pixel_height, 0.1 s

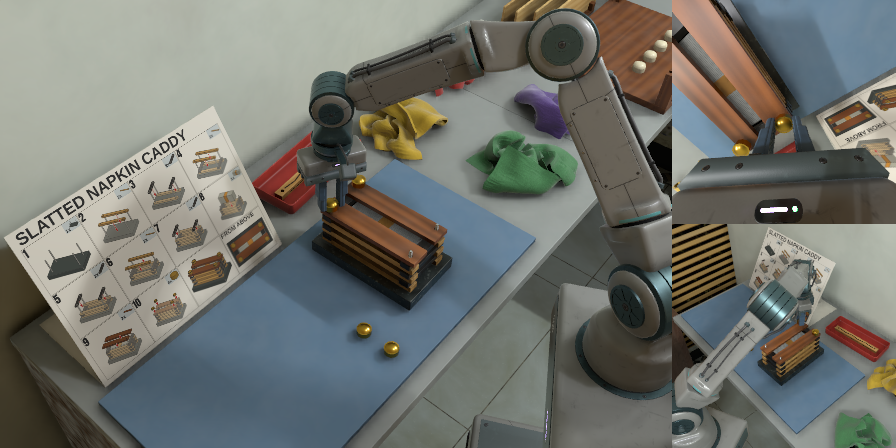R -11 948 943, -2 100 -1, -93 -2 -37, 24. Base. Camera 1091, 0 73 68, 100 0 0

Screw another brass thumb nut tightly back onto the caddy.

R330200141500557499476 B500500500
